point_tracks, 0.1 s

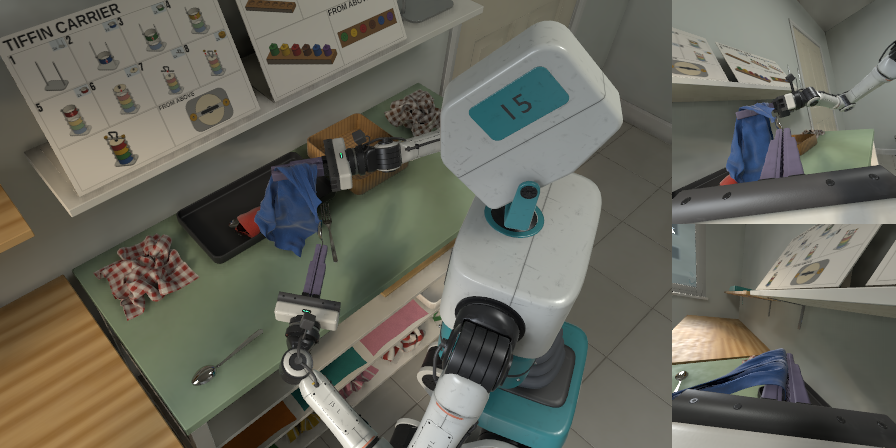R -136 -117 1354, -99 16 -3, -14 -75 64, 5. L -32 60 1279, 18 -85 50, 98 17 -7, 2. Base. Camera 1942, 0 -67 -74
0: (327.5, 164.3, 1.358)
1: (276.6, 176.2, 1.346)
2: (275.7, 168.4, 1.362)
10: (309.0, 300.8, 1.219)
11: (325.0, 251.4, 1.279)
12: (315.2, 249.8, 1.280)
base: (0.000, 0.000, 0.000)

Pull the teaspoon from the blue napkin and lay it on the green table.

0: (327.4, 159.3, 1.357)
1: (276.1, 168.8, 1.352)
2: (275.9, 162.8, 1.365)
10: (308.8, 307.2, 1.215)
11: (325.0, 257.7, 1.276)
12: (316.0, 256.0, 1.277)
